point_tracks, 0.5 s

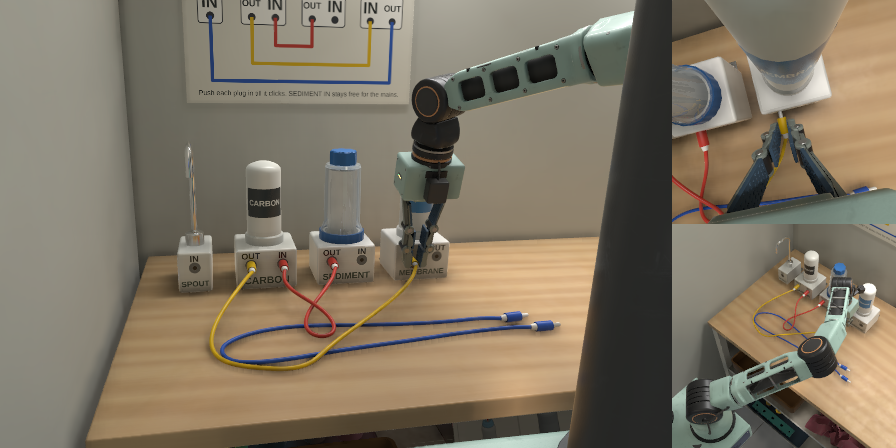R 137 53 990, -7 86 51, 98 -4 20, 14. Camera 382, 2 -96 -27
0: (424.3, 192.3, 0.929)
1: (404.6, 254.0, 0.987)
2: (423.1, 253.0, 0.994)

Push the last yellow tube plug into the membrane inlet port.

0: (420.3, 189.6, 0.946)
1: (405.0, 249.3, 1.008)
2: (415.8, 248.7, 1.012)
